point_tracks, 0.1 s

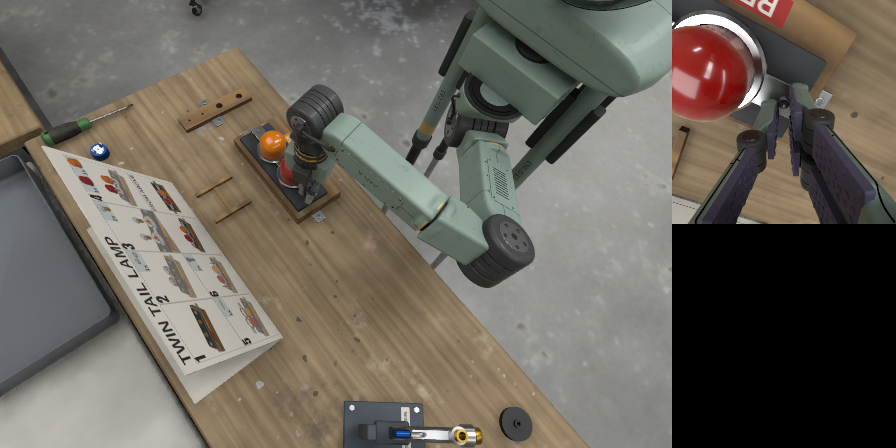R -59 -71 892, -11 41 90, 90 42 -8, 8. Camera 1714, 11 -42 -90
0: (309.9, 157.2, 0.784)
1: (300.9, 186.2, 0.893)
2: (312.7, 191.6, 0.891)

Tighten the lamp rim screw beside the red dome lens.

0: (308.9, 155.9, 0.784)
1: (303.0, 184.2, 0.896)
2: (308.1, 191.4, 0.890)
